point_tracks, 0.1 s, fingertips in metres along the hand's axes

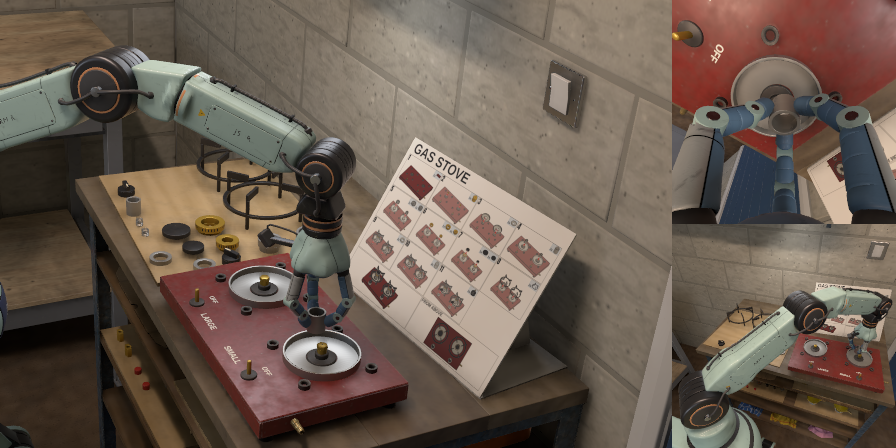R -31 142 1618, -7 89 45, 77 -24 59, 24, tips 0 -19 146, 18 9 146, -17 11 146. Base. Camera 988, 7 -89 -46
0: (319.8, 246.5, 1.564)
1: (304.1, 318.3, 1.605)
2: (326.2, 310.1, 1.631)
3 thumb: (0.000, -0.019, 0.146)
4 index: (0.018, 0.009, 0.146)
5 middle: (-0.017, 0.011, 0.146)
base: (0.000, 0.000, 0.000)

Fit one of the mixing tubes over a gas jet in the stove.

0: (326.2, 255.1, 1.556)
1: (314.6, 325.9, 1.601)
2: (329.5, 320.2, 1.618)
3 thumb: (0.000, -0.010, 0.142)
4 index: (0.006, 0.002, 0.140)
5 middle: (-0.007, 0.004, 0.140)
